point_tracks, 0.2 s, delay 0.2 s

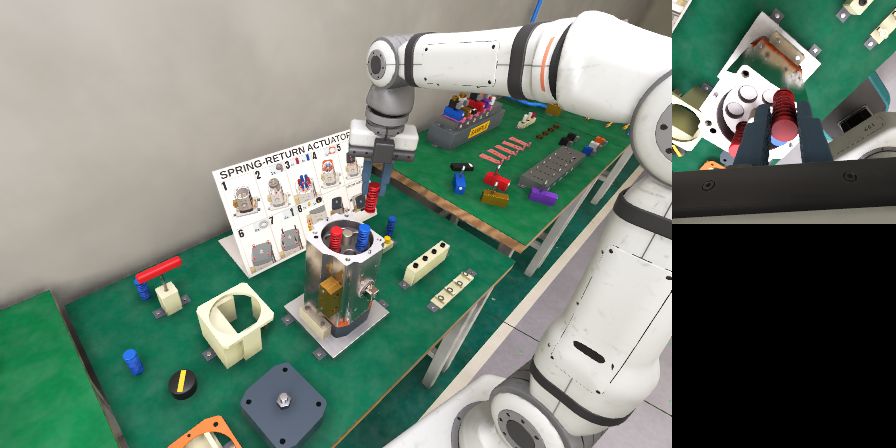R 70 -68 680, -8 76 64, 100 9 2, 21. Base. Camera 1451, 8 -76 -65
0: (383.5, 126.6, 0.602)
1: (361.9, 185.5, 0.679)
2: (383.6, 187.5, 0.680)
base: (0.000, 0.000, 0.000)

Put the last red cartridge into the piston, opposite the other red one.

0: (372.3, 127.6, 0.581)
1: (353.8, 188.7, 0.658)
2: (370.8, 190.3, 0.658)
